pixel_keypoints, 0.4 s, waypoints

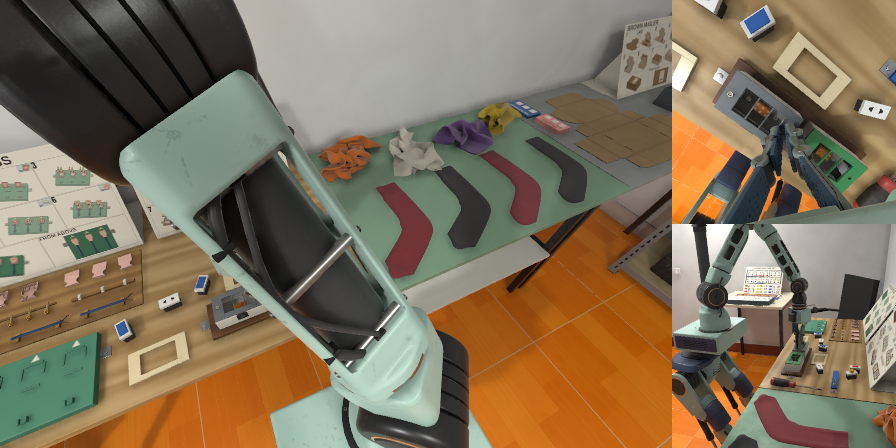R -182 147 685, 0 65 76, 23 -74 64, 7. Base. Camera 688, 0 -65 -76

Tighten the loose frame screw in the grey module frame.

R407550499415597508424592490 B500500500
